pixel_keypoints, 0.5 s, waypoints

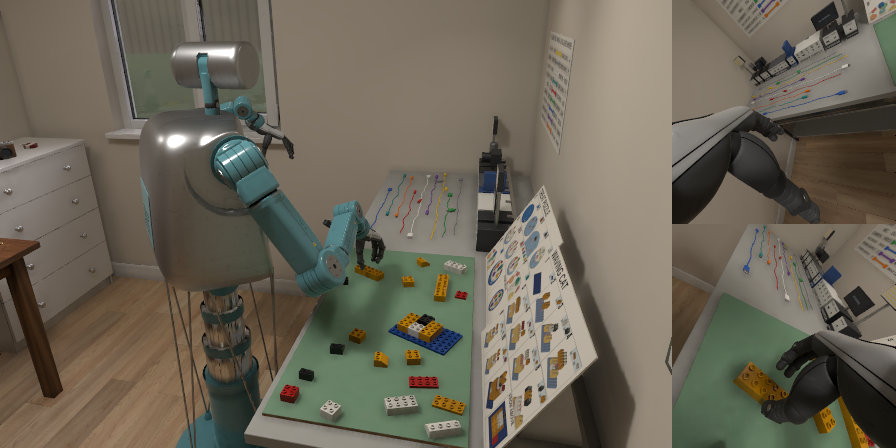R 103 118 1589, 3 92 38, 70 -29 65, 45, tips 15 17 124, 24 77 125, 6 77 125. L -221 -246 1912, 3 92 39, -90 19 -38, 96, tips 15 12 123, 21 -106 124, 4 -106 125. Base. Camera 781, -3 -92 -39

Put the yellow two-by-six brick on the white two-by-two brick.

R532513506526569508538561503t500506500i500496500m500496500 L438353500 B500500500
